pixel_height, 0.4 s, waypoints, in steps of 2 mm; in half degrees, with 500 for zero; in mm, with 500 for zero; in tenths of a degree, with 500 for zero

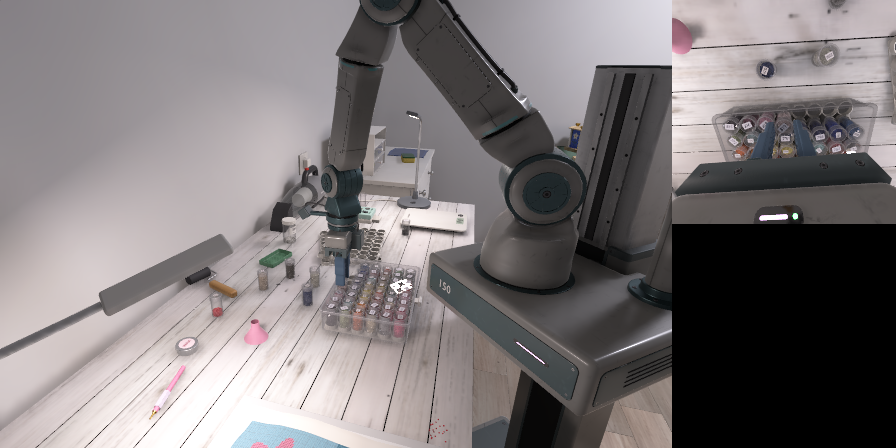R 15 448 796, 1 100 -1, 27 1 96, 26. Base. Camera 1276, 0 37 93, 100 0 0

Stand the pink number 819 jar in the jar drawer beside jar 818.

R341279409500500500496 B500500500
